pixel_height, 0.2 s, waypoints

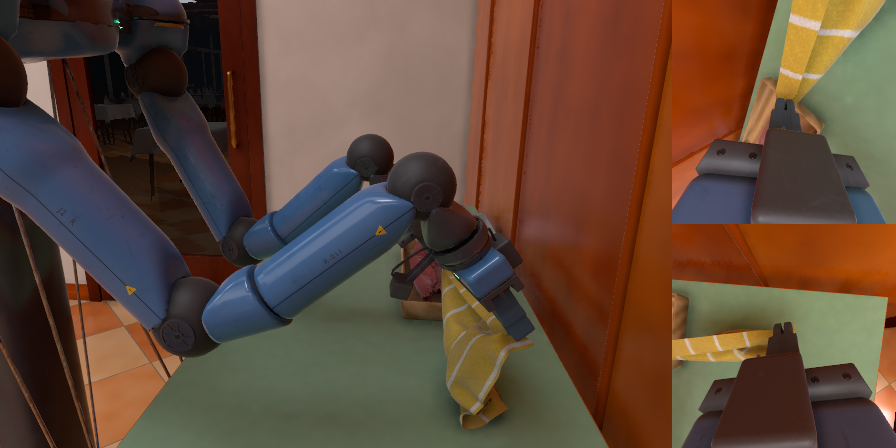R 222 297 542, 58 81 8, 15 0 -99, 2. L 184 305 794, 58 81 9, -80 59 -12, 2. Base. Camera 468, 0 29 96, 100 1 0

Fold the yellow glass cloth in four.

R520294212500501501498 L444235204500500500498 B500499500
